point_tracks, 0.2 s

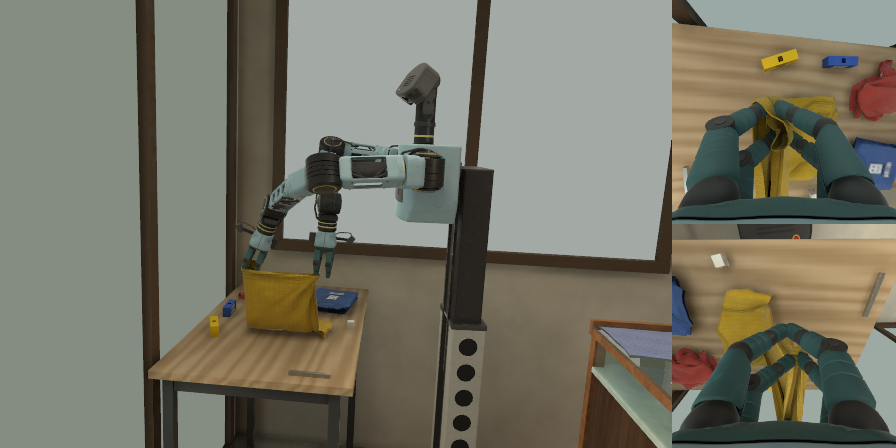R -42 151 1645, -10 98 17, -10 16 -98, 0, tips 19 -2 131, 19 7 133, -19 20 132, -19 6 127. L -270 139 1665, -37 87 34, 11 -32 94, 0, tips 19 -3 129, 19 -18 132, -19 -8 132, -19 7 128. Base. Camera 1450, 4 -99 -16
0: (325.4, 233.7, 1.625)
1: (322.1, 269.9, 1.655)
2: (321.3, 271.4, 1.635)
3: (0.019, -0.002, 0.131)
4: (0.019, 0.007, 0.133)
5: (-0.019, 0.020, 0.132)
6: (-0.019, 0.006, 0.127)
10: (262.8, 234.0, 1.625)
11: (251.7, 264.9, 1.675)
12: (250.1, 267.4, 1.656)
13: (0.019, -0.003, 0.129)
14: (0.019, -0.018, 0.132)
15: (-0.019, -0.008, 0.132)
16: (-0.019, 0.007, 0.128)
base: (0.000, 0.000, 0.000)

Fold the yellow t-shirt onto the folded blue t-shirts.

0: (326.1, 232.1, 1.656)
1: (323.1, 267.7, 1.686)
2: (322.3, 269.2, 1.666)
3: (0.019, 0.025, 0.113)
4: (0.019, -0.031, 0.102)
5: (-0.019, -0.021, 0.107)
6: (-0.019, 0.033, 0.104)
10: (264.6, 232.3, 1.659)
11: (253.9, 262.5, 1.710)
12: (252.3, 264.9, 1.691)
13: (0.019, -0.024, 0.114)
14: (0.019, 0.023, 0.106)
15: (-0.019, 0.029, 0.104)
16: (-0.019, -0.021, 0.108)
base: (0.001, 0.015, 0.012)
